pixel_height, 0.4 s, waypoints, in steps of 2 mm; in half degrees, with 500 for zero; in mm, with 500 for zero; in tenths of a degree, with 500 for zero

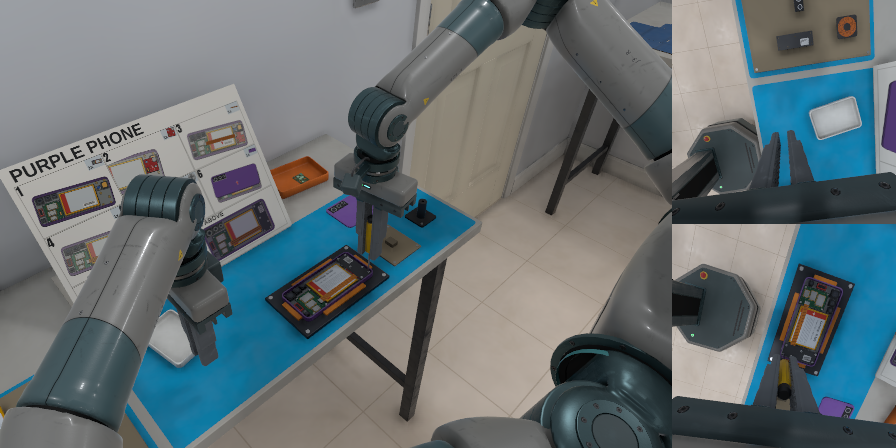R 62 617 642, -1 100 0, -80 -1 60, 14. L -185 606 422, 0 100 0, -69 0 73, 13. Base. Camera 1545, 0 66 75, 100 0 0

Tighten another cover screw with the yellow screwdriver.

R369246466500424499486 L203349470 B500500500
